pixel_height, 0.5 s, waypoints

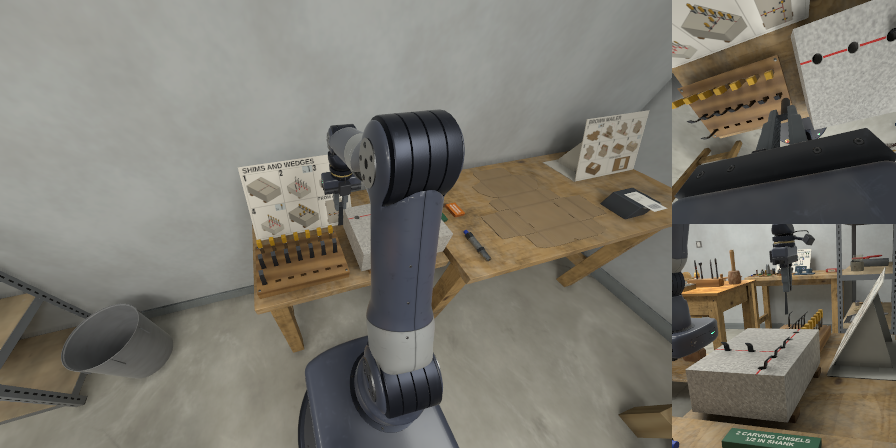R 15 494 536, -1 100 0, 96 1 27, 14. Base. Camera 699, 0 74 68, 100 0 0

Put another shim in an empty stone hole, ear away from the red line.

R376187207501499500486 B500500500
